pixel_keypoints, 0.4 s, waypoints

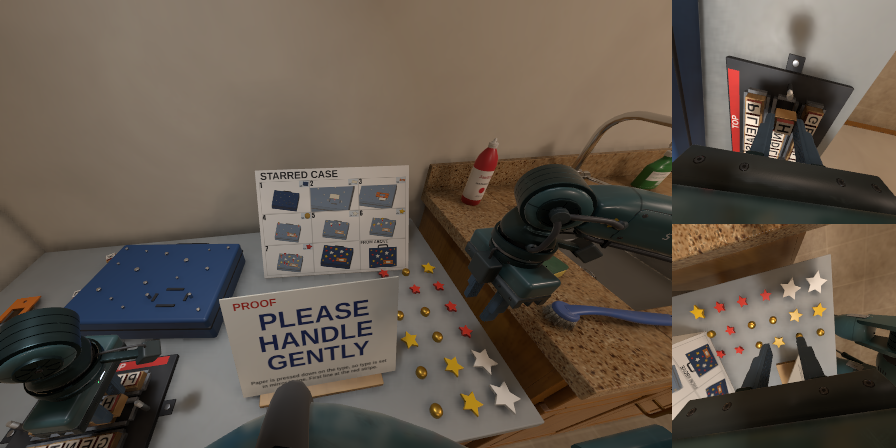R 244 132 400, 0 78 63, 15 62 -77, 35. L -377 298 393, -19 78 59, 15 62 -77, 27. Base. Camera 547, 0 -78 -62

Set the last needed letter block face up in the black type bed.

R675540500 L243723507272777533279754481 B500500500
